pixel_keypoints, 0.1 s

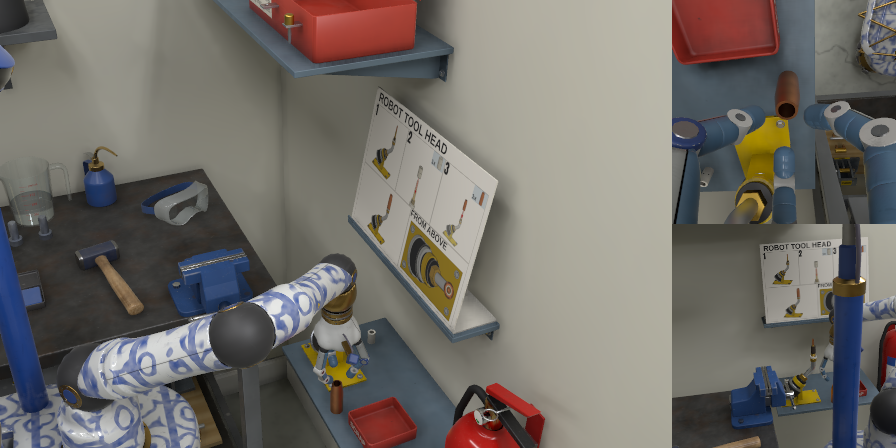R 4 295 1592, 1 81 58, -98 -11 17, 35, tips 0 -25 147, 22 13 147, -22 13 147. Camera 1212, 1 -84 -54

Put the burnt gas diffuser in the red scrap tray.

R498630480516698482488685490t500496500i503502500m496502499
